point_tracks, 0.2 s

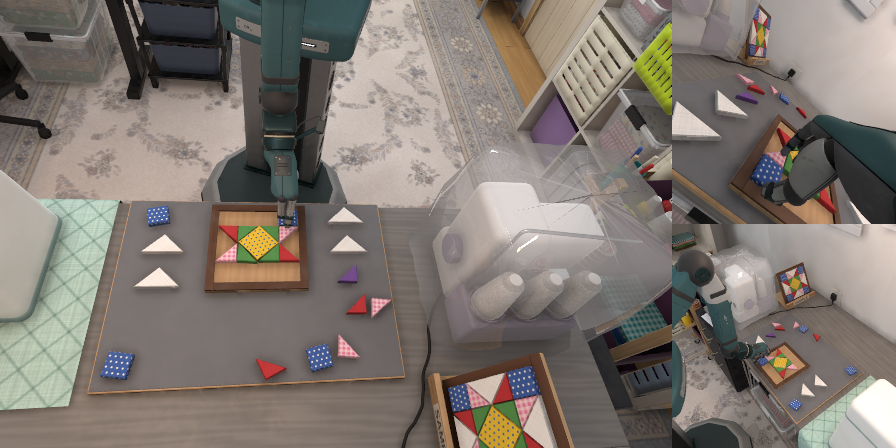R -103 -25 873, -9 64 76, 8 77 -63, 30, tips 16 16 125, 15 77 125, 6 44 74. Base. Camera 782, 14 -54 -83
0: (286.3, 169.4, 0.781)
1: (286.5, 202.5, 0.888)
2: (286.6, 220.0, 0.857)
3: (0.016, 0.016, 0.125)
4: (0.015, 0.077, 0.125)
5: (0.006, 0.044, 0.074)
base: (0.000, 0.000, 0.000)

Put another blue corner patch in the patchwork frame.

0: (286.6, 168.5, 0.780)
1: (286.7, 201.7, 0.887)
2: (286.8, 219.3, 0.856)
5: (0.007, 0.044, 0.074)
